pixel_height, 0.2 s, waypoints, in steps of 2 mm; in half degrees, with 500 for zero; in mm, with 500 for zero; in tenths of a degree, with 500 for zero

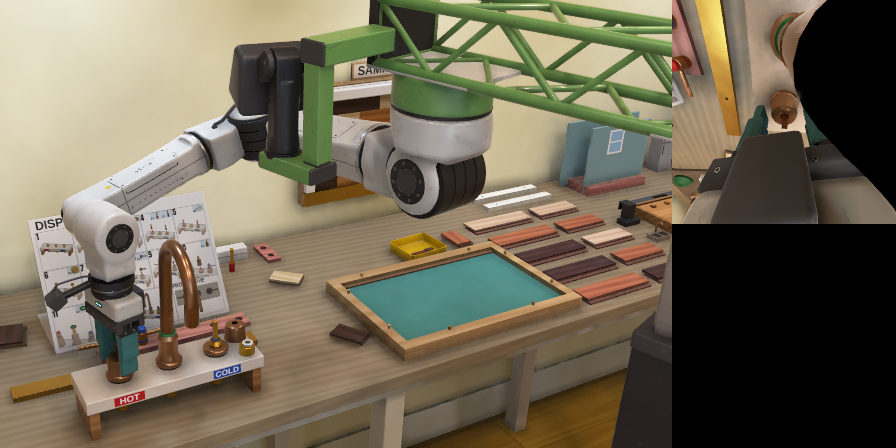R -324 767 1153, 0 100 0, 70 0 -71, 51. Base. Camera 1670, 1 41 91, 100 -3 0

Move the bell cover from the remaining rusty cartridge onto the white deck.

R117357451500500500460 B500500500
